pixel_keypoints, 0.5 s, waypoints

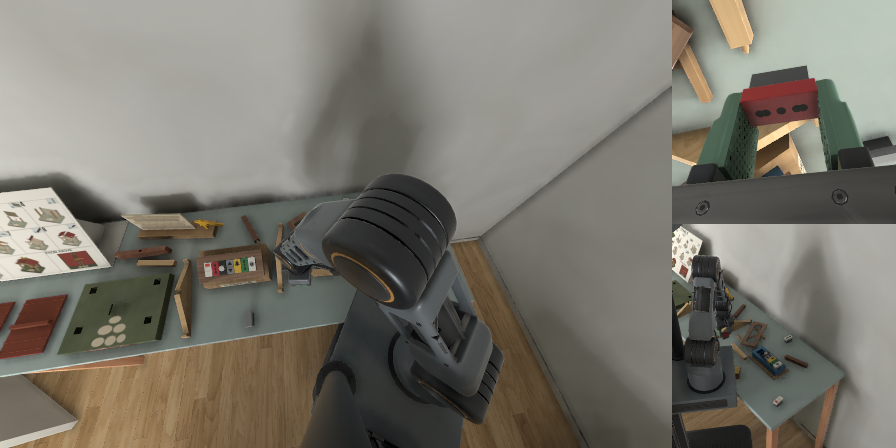R -96 154 679, 0 50 86, 3 86 -50, 43. Base. Head 24 61. Camera 775, 0 -49 -87

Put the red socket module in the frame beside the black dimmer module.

R523493592518511573521533583 B500500500
